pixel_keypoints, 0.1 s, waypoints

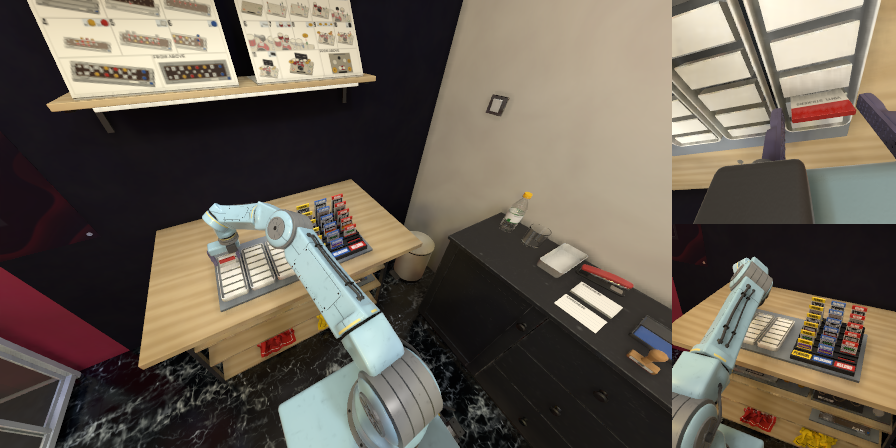R -393 124 886, 1 75 66, -89 31 -34, 72. Base. Camera 740, 0 -76 -65

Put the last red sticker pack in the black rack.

R390516504410542502389554507 B500500500
